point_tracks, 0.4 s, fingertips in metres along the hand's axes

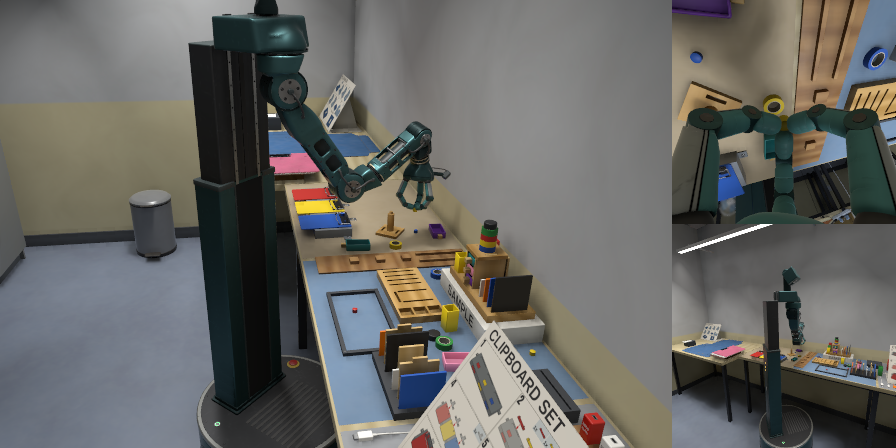R 249 -44 1723, -10 99 13, -36 8 -93, 8, tips 0 -12 136, 11 6 136, -10 6 136. Base. Camera 1569, 1 -92 -40
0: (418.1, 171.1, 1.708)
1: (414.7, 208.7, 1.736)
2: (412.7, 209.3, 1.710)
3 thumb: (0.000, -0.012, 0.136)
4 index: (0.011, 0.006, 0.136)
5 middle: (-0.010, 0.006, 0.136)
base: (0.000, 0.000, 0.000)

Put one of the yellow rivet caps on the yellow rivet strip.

0: (418.1, 171.1, 1.708)
1: (414.4, 208.8, 1.732)
2: (413.0, 209.2, 1.714)
3 thumb: (0.000, -0.006, 0.132)
4 index: (0.002, -0.001, 0.128)
5 middle: (-0.001, 0.000, 0.129)
base: (-0.034, -0.001, 0.052)
